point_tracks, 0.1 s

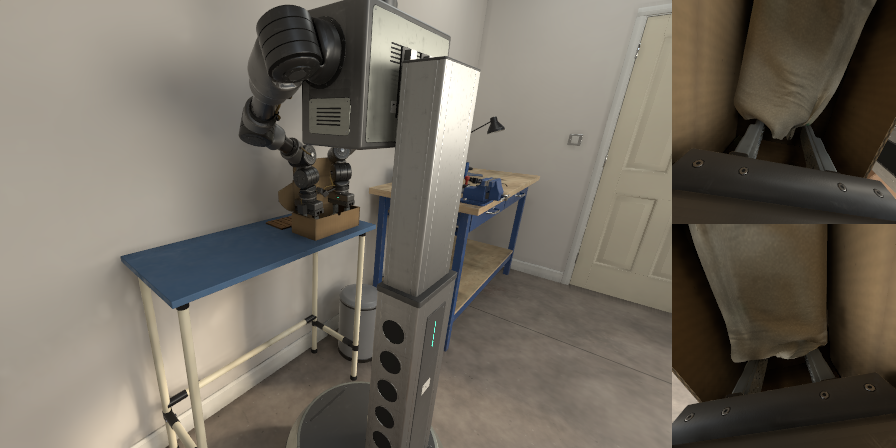R 22 -20 1369, 1 93 36, -75 -23 62, 48. L -99 20 1236, 4 92 39, 75 23 -62, 48. Base. Camera 431, 3 -95 -31
0: (340.0, 191.7, 1.326)
1: (346.3, 220.2, 1.348)
2: (334.3, 216.8, 1.390)
10: (307.4, 199.1, 1.190)
11: (315.8, 230.2, 1.215)
12: (303.7, 226.1, 1.258)
base: (0.000, 0.000, 0.000)

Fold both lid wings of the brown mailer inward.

0: (340.3, 190.3, 1.326)
1: (346.5, 218.8, 1.348)
2: (334.5, 215.4, 1.390)
10: (306.9, 197.9, 1.187)
11: (315.4, 229.1, 1.213)
12: (303.2, 225.0, 1.255)
